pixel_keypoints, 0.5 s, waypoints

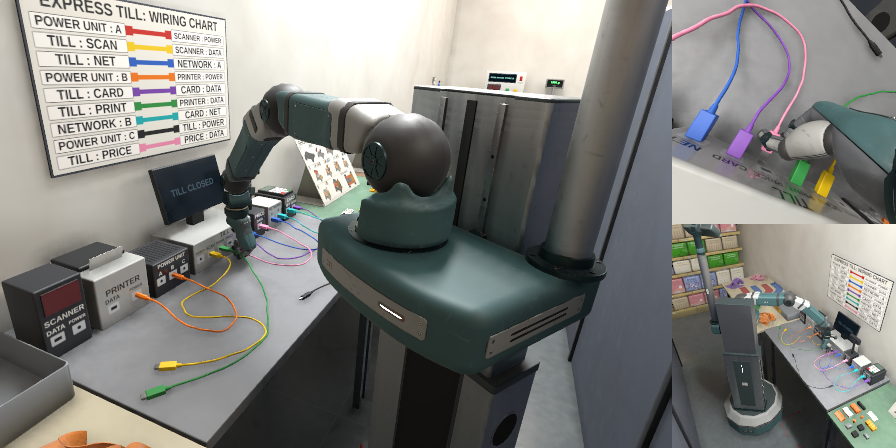R -297 87 1206, -53 59 61, 62 76 -20, 0, tips 50 48 116, 20 47 119, 5 37 70. Base. Camera 1343, 5 -93 -36

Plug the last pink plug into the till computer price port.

R418489489398518493402526494t497500501i499500500m500500500 B500500500
